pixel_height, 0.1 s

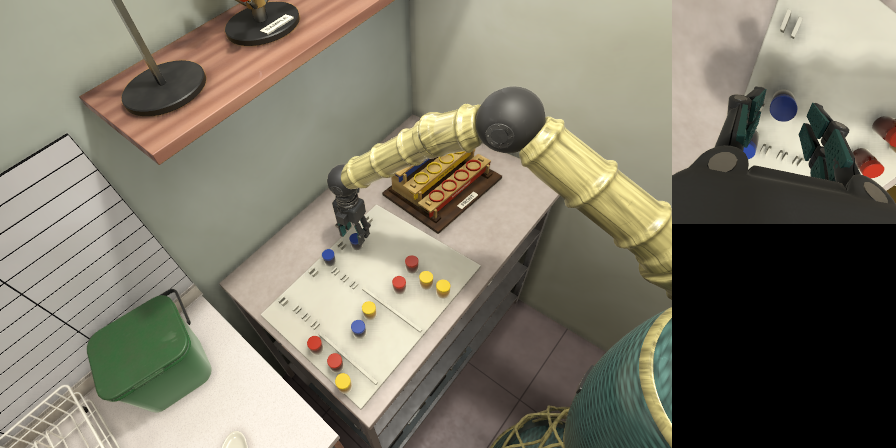R -114 1040 799, 0 100 0, 82 0 -57, 56. Base. Camera 1123, -13 77 62, 99 16 0

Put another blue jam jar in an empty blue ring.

R354234066 B500500500
